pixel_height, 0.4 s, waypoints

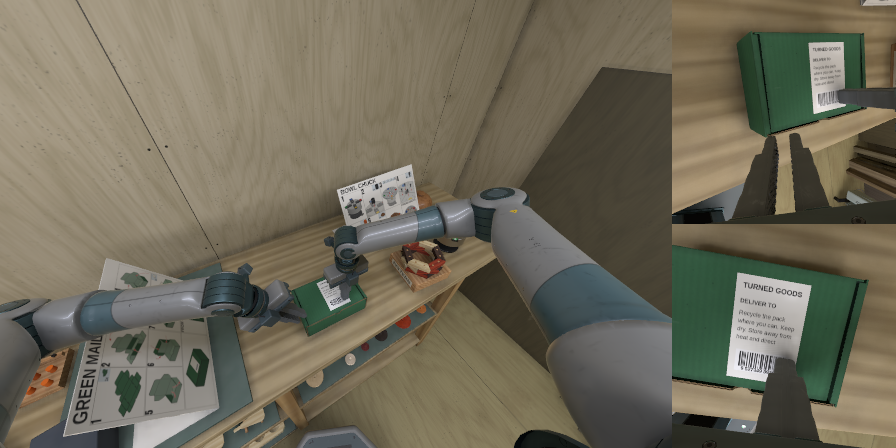R 30 686 400, 0 100 0, 88 0 48, 0. L -105 623 298, 43 87 24, 76 -50 42, 14. Base. Camera 772, 0 67 74, 100 0 0

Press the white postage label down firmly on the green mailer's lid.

R339287082500500500501 L298315150 B500500500
